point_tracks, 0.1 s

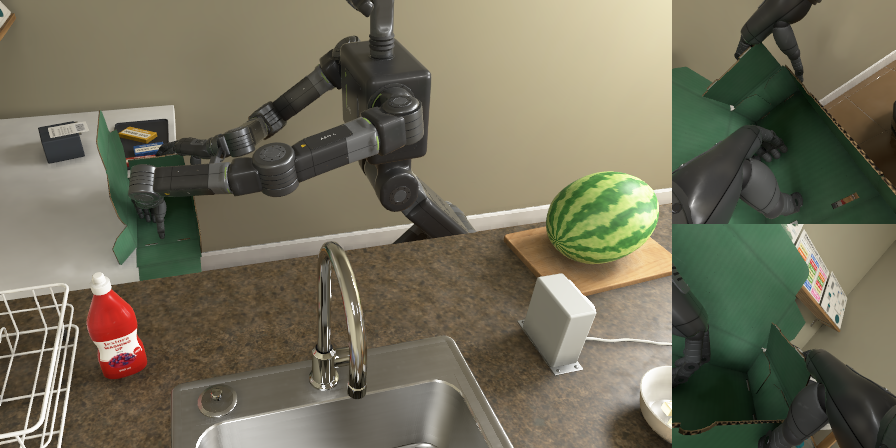R -448 -146 1587, -53 62 58, -82 -54 -17, 96, tips 15 -11 123, 21 106 124, 4 106 125, -13 107 121, -28 104 102. L -462 4 1485, -3 81 59, 34 56 -76, 59, tips 15 -10 124, 21 -85 126, 4 -84 125, -12 -85 121, -27 -87 109. Base. Camera 1740, 2 -81 -59
0: (191.7, 140.7, 1.517)
1: (193.3, 182.3, 1.597)
2: (157.3, 159.3, 1.577)
3: (0.015, -0.011, 0.123)
4: (0.021, 0.106, 0.124)
5: (0.004, 0.106, 0.125)
6: (-0.013, 0.107, 0.121)
7: (-0.028, 0.104, 0.102)
10: (151.9, 185.8, 1.414)
11: (160.8, 233.2, 1.455)
12: (157.7, 216.2, 1.515)
13: (0.015, -0.010, 0.124)
14: (0.021, -0.085, 0.126)
15: (0.004, -0.084, 0.125)
16: (-0.012, -0.085, 0.121)
17: (-0.027, -0.087, 0.109)
base: (0.000, 0.000, 0.000)

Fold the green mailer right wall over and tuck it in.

0: (192.7, 138.1, 1.504)
1: (190.7, 179.6, 1.583)
2: (154.0, 156.1, 1.550)
3: (0.017, -0.008, 0.123)
7: (-0.028, 0.104, 0.103)
10: (153.3, 190.6, 1.422)
11: (162.5, 237.4, 1.462)
12: (159.6, 221.6, 1.520)
13: (0.015, -0.013, 0.124)
14: (0.022, -0.082, 0.126)
15: (0.003, -0.086, 0.126)
